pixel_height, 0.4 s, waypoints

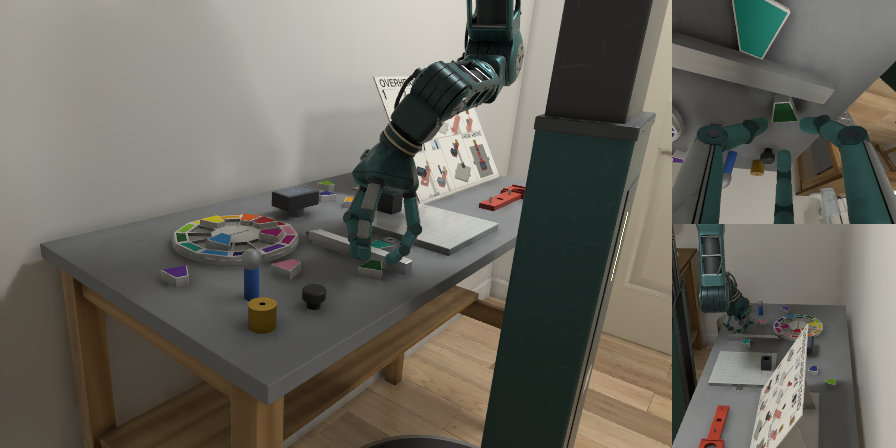R 65 274 696, -16 91 -37, 62 -20 -76, 44, tips 0 -30 153, 26 15 153, -26 15 152. Base. Camera 317, 2 32 95, 100 -5 0

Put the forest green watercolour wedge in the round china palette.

R370261025500500500499t500500500i500500499m500500500 B500500500
